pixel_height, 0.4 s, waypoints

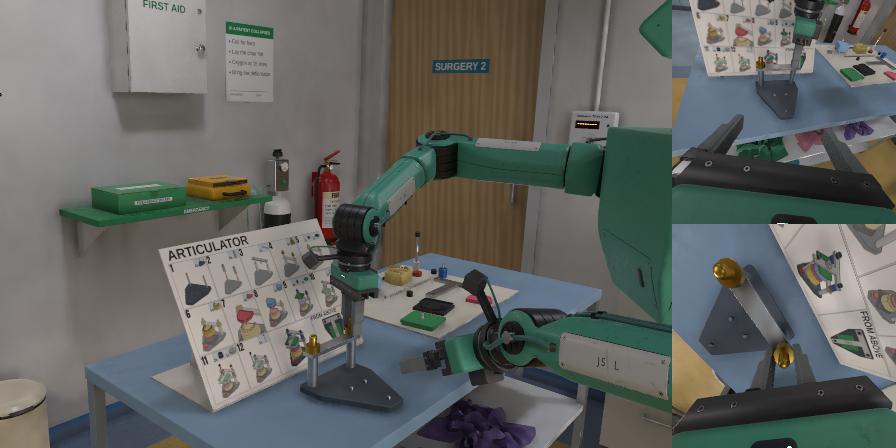R 43 441 1119, -1 100 1, -47 -1 88, 25. L 168 385 849, -42 50 76, 88 1 48, 110. Base. Camera 540, 1 21 98, 100 -3 0

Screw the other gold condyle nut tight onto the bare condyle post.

R351325099500513500475 L439358156 B500500500
